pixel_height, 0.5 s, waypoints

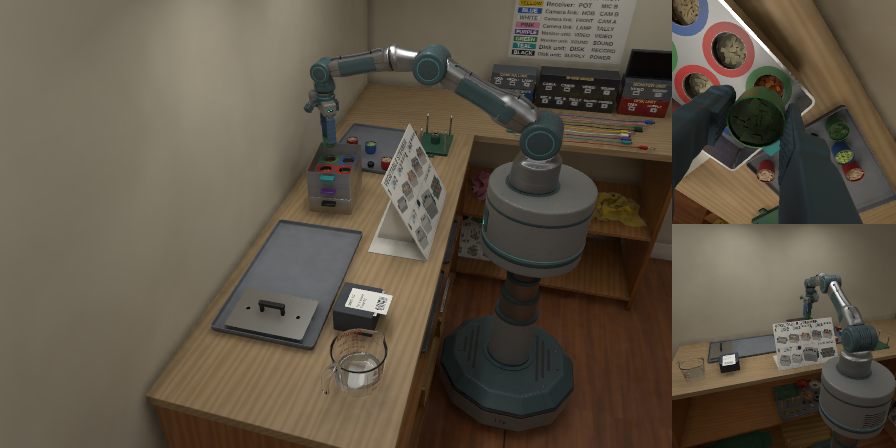R -63 915 1855, 1 100 0, -30 0 96, 46. Base. Camera 1116, -2 58 82, 100 3 0

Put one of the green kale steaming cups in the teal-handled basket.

R326146158500500500494 B500500500
